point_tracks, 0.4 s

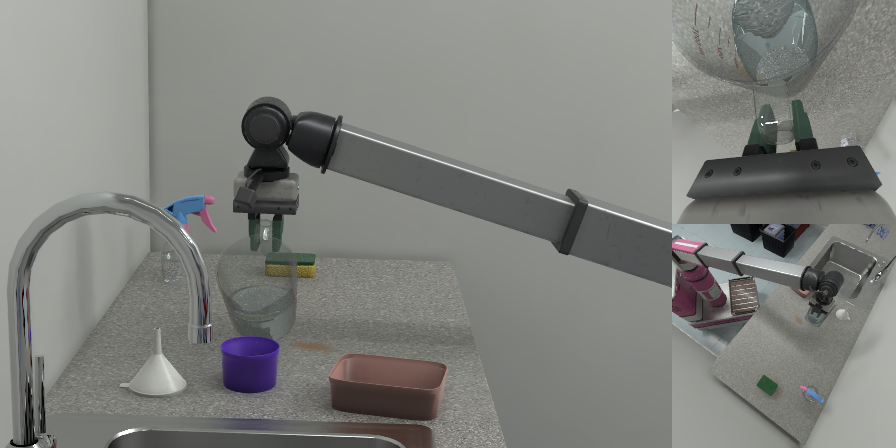R -108 26 1724, -3 96 28, -100 -4 5, 22. Camera 601, 3 -97 -23
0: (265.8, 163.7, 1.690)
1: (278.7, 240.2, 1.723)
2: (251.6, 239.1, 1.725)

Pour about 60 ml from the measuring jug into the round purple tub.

0: (273.7, 153.4, 1.684)
1: (279.5, 230.3, 1.717)
2: (266.2, 230.0, 1.716)
